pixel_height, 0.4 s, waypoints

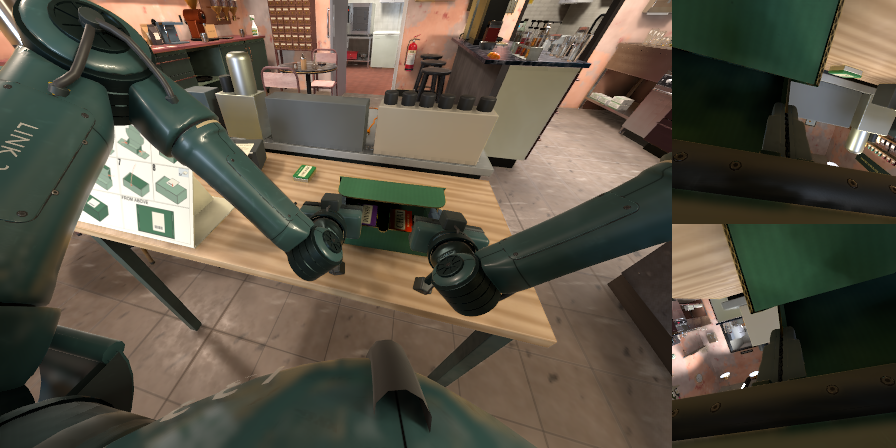R 208 304 353, 21 26 94, -97 -4 23, 2. L 9 302 399, 18 27 94, -98 3 18, 2. Base. Head 11 43. Camera 410, 0 68 73, 100 0 0

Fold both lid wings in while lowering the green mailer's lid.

R435217099504500499498 L340202103505501500498 B500500500
